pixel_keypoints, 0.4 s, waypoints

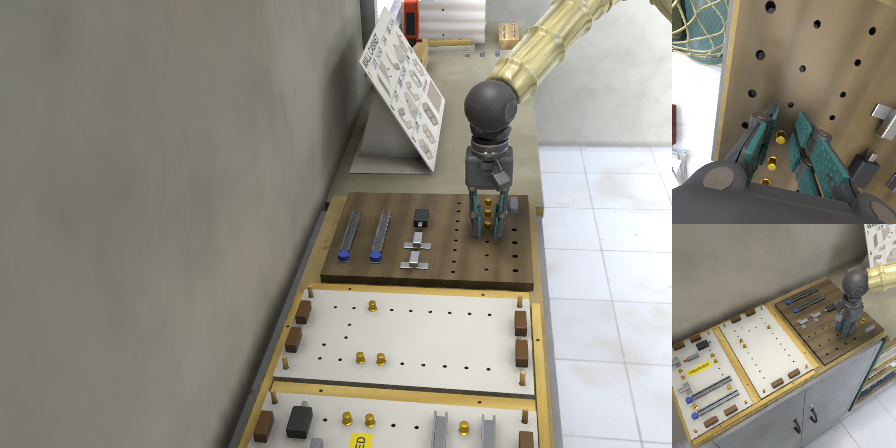R 279 -1 1348, 9 85 52, -98 -2 21, 25. Base. Camera 777, -9 -85 -52

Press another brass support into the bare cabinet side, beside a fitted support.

R651411499655498502643497498 B500500500
